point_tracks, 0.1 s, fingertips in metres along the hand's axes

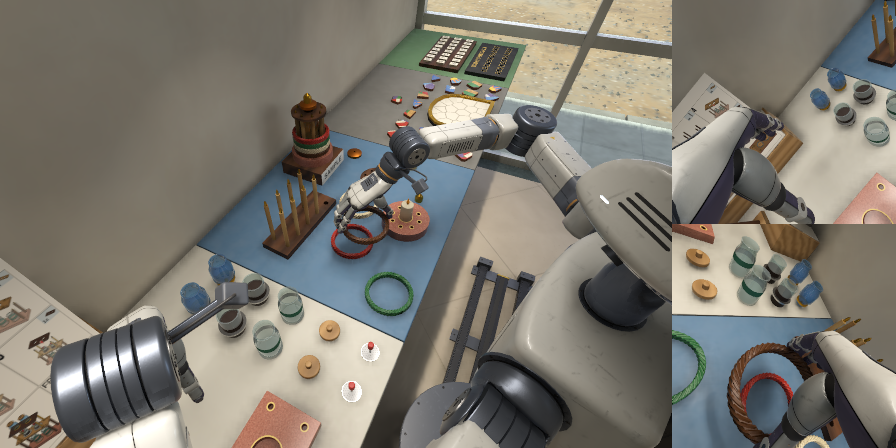R 72 -4 890, 3 67 74, -95 24 -18, 96, tips 15 -21 118, 21 113 121, 4 111 123, -13 106 122, -28 102 104. L -216 182 468, 3 67 74, 68 53 -51, 96, tips 15 12 123, 21 -106 124, 4 -106 125, -13 -107 122, -28 -104 102. Base. Camera 792, -3 -67 -74
0: (365.2, 186.2, 0.801)
1: (384.5, 216.1, 0.901)
2: (341.8, 227.0, 0.880)
3 thumb: (0.015, -0.021, 0.118)
4 index: (0.021, 0.113, 0.121)
5 middle: (0.004, 0.111, 0.123)
6 ring: (-0.013, 0.106, 0.122)
7 little: (-0.028, 0.102, 0.104)
10: (132.8, 315.9, 0.379)
11: (194.5, 391.7, 0.439)
12: (155.6, 328.9, 0.497)
13 thumb: (0.015, 0.012, 0.123)
14 index: (0.021, -0.106, 0.124)
15 middle: (0.004, -0.106, 0.125)
16 ring: (-0.013, -0.107, 0.122)
17 little: (-0.028, -0.104, 0.102)
base: (0.000, 0.000, 0.000)

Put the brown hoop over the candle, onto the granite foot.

0: (382.6, 171.1, 0.816)
1: (400.0, 202.1, 0.915)
2: (358.4, 212.6, 0.894)
3 thumb: (0.013, -0.014, 0.120)
4 index: (0.020, 0.101, 0.125)
5 middle: (0.004, 0.106, 0.124)
6 ring: (-0.013, 0.104, 0.122)
10: (133.0, 315.7, 0.380)
11: (194.5, 391.7, 0.439)
12: (155.6, 328.9, 0.498)
